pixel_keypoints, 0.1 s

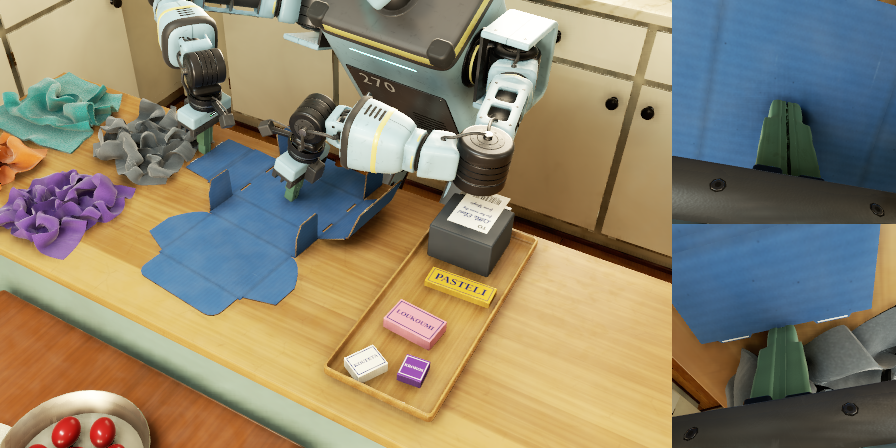R -284 -166 1694, -12 68 72, -61 52 -59, 0. L -88 -61 1565, -23 62 75, 61 -51 61, 0. Base. Camera 987, -1 -76 -65

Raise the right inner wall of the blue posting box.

R369312493374376492368382492 L466403508458457509450467507 B500500500
